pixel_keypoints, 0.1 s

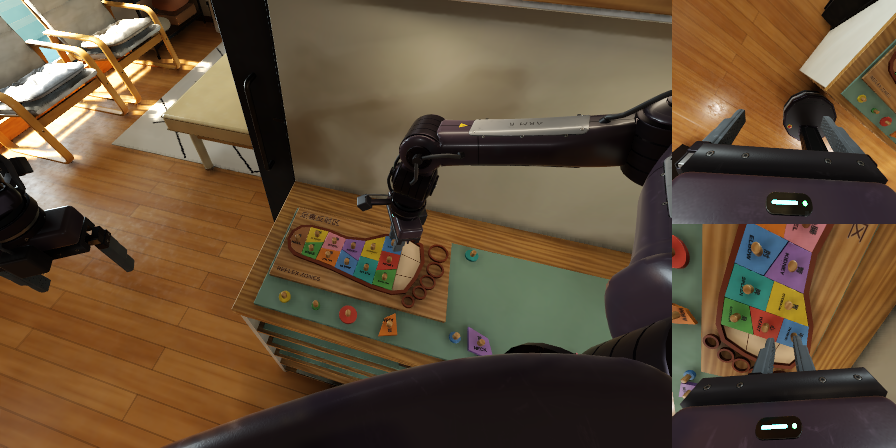R 141 39 715, 0 58 82, -11 -81 58, 26. L -385 75 463, 0 58 81, 96 -23 17, 110. Base. Camera 676, 0 -58 -81

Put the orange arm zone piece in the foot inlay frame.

R569496440562556447556529449 L183504499295555499202588499 B500500500
